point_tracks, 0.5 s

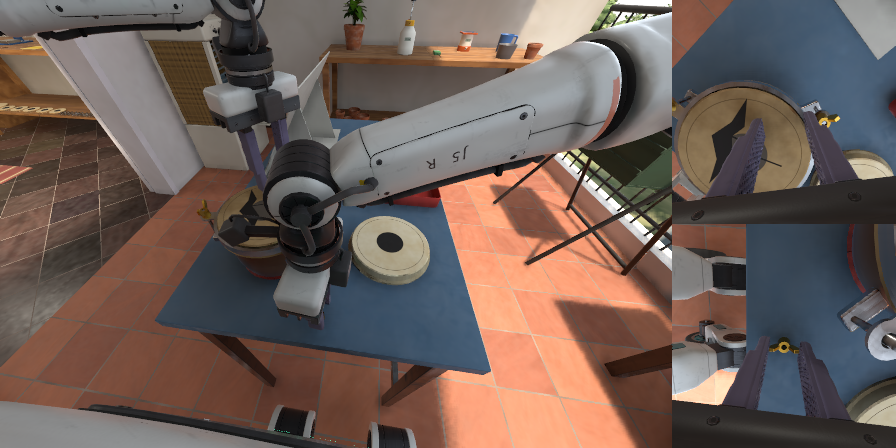R -27 146 381, 0 70 72, 22 -70 68, 33. L -120 -89 439, 0 69 73, 66 -54 52, 45. Base. Head 8 46. Camera 405, 0 -69 -72
0: (314.2, 270.8, 0.294)
1: (314.5, 324.8, 0.363)
2: (322.9, 294.8, 0.399)
10: (259.1, 113.6, 0.352)
11: (286.7, 170.5, 0.456)
12: (259.9, 185.0, 0.422)
base: (0.000, 0.000, 0.000)
head: (0.140, 0.803)

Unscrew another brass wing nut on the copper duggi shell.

0: (314.3, 271.0, 0.295)
1: (315.3, 321.9, 0.366)
2: (322.2, 297.4, 0.396)
10: (280.4, 114.7, 0.348)
11: (303.5, 172.3, 0.451)
12: (277.6, 186.8, 0.417)
